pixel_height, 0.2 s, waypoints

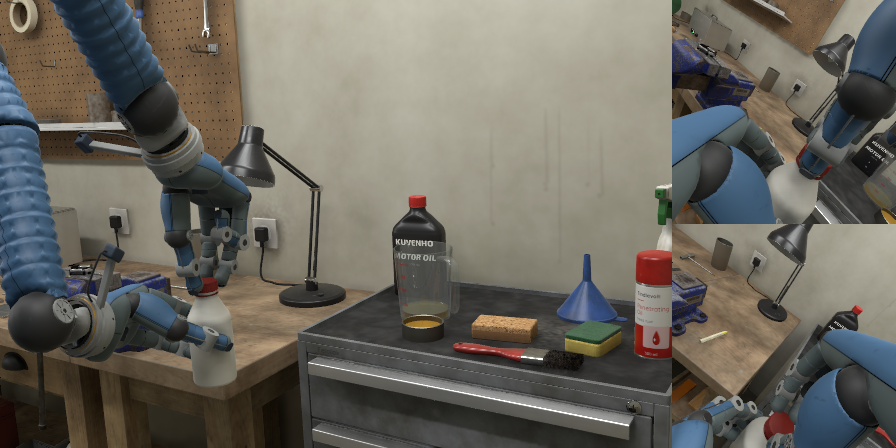R -230 300 1202, -2 100 0, 42 1 91, 28, tips 27 48 198, 42 102 200, 11 101 199, -19 69 90. L -231 400 1205, 80 47 37, 41 0 -91, 63, tips 26 -29 198, 36 -117 200, 8 -118 200, -22 -113 194. Camera 490, -1 19 98, 100 6 0

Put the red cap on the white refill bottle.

R203274189499542498485t504533489i497483495m499485494r500500500 L209332091500500500485t501465492i501519497m500510497r500505499
